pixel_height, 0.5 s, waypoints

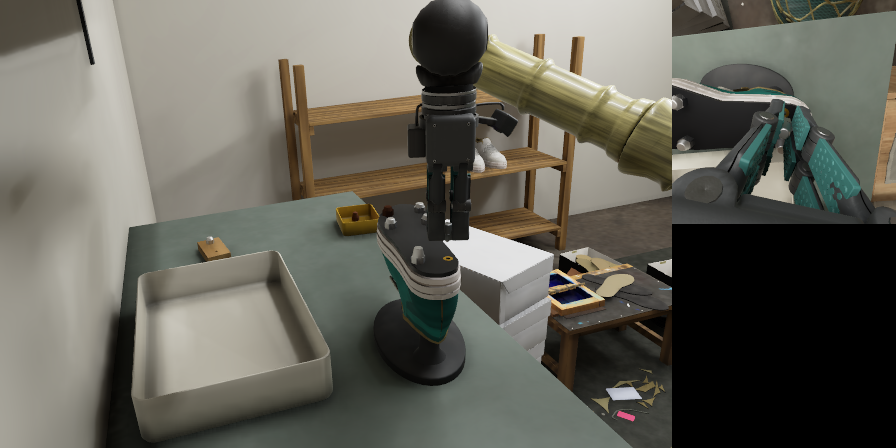R 125 283 681, 0 100 1, -10 1 -100, 12. Base. Camera 517, -2 37 93, 100 7 0

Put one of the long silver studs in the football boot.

R447229225500500500497
